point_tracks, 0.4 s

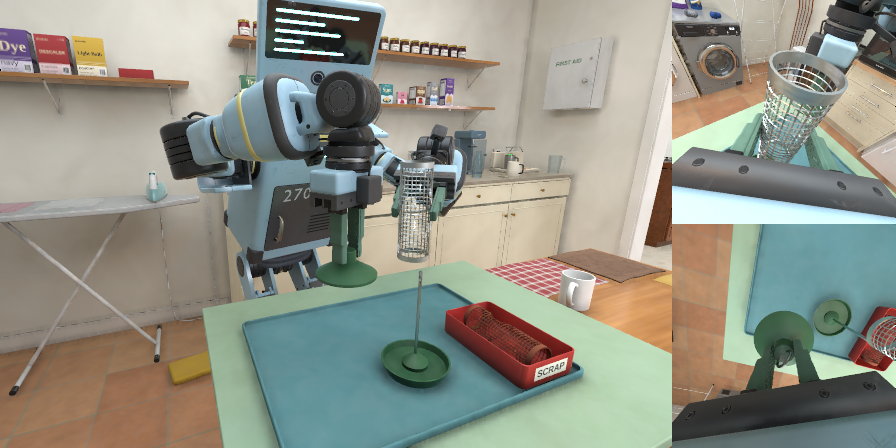R 16 40 517, -1 97 26, 61 -20 76, 27. L 136 -23 611, -37 62 -69, -91 -10 39, 54. Base. Camera 439, 0 -97 -25
0: (347.5, 167.7, 0.486)
1: (336.5, 254.7, 0.499)
2: (355.3, 246.4, 0.535)
10: (426.8, 173.3, 0.694)
11: (392.5, 207.9, 0.626)
12: (435.7, 211.7, 0.596)
base: (0.000, 0.000, 0.000)

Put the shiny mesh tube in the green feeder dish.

0: (348.6, 167.1, 0.487)
1: (343.2, 251.5, 0.510)
2: (351.2, 248.0, 0.526)
10: (431.0, 222.8, 0.700)
11: (400.7, 262.5, 0.629)
12: (438.1, 267.9, 0.604)
